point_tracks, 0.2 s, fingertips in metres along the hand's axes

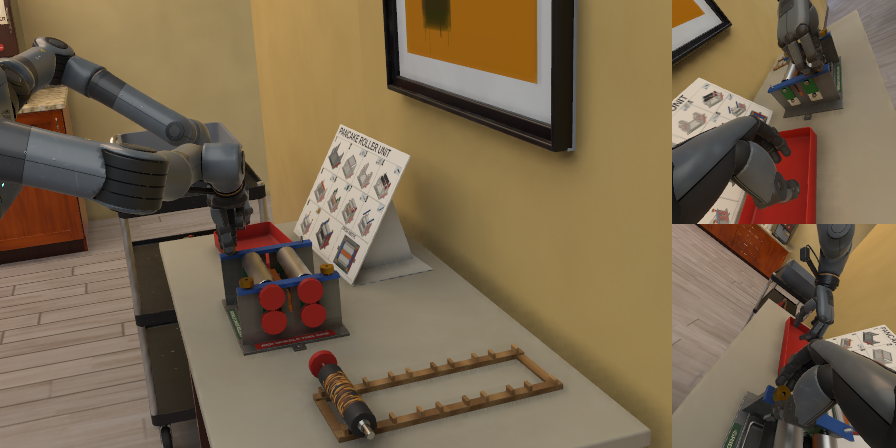R -219 43 1681, 7 95 30, -12 -29 95, 20, tips 13 27 123, 25 61 124, 6 65 124, -14 43 56. L -243 -3 1899, 7 95 30, -82 -12 56, 34, tips 17 -22 123, 26 -72 125, 6 -73 124, -13 -40 66. Base. Camera 666, -8 -95 -31
0: (219.4, 186.8, 1.645)
1: (226.2, 247.2, 1.662)
2: (226.3, 241.0, 1.700)
3 thumb: (0.013, 0.027, 0.123)
4 index: (0.025, 0.061, 0.124)
5 middle: (0.006, 0.065, 0.124)
6 ring: (-0.014, 0.043, 0.056)
10: (222.3, 170.6, 1.862)
11: (219.4, 220.3, 1.914)
12: (237.3, 223.1, 1.883)
13 thumb: (0.017, -0.022, 0.123)
14 index: (0.026, -0.072, 0.125)
15 middle: (0.006, -0.073, 0.124)
16 ring: (-0.013, -0.040, 0.066)
base: (0.000, 0.000, 0.000)

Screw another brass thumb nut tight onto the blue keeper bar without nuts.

0: (219.6, 187.2, 1.646)
1: (229.0, 247.4, 1.663)
2: (224.8, 241.8, 1.700)
3 thumb: (0.015, 0.027, 0.123)
4 index: (0.025, 0.062, 0.124)
5 middle: (0.006, 0.066, 0.124)
6 ring: (-0.013, 0.043, 0.056)
10: (222.1, 170.6, 1.862)
11: (219.3, 220.3, 1.914)
12: (237.1, 223.0, 1.883)
14 index: (0.025, -0.073, 0.125)
